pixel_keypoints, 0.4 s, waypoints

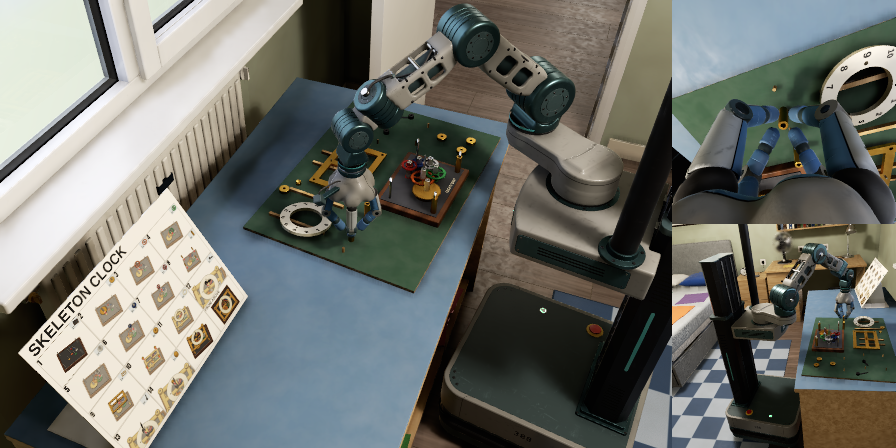R 35 -1 1547, 1 72 70, 1 -70 71, 25, tips 0 -22 157, 22 0 158, 0 22 158, -22 0 158. Base. Camera 1139, 0 -72 -70

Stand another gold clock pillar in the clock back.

R515446506514513507514496504t500500501i500500500m500500500r500500500 B500500500
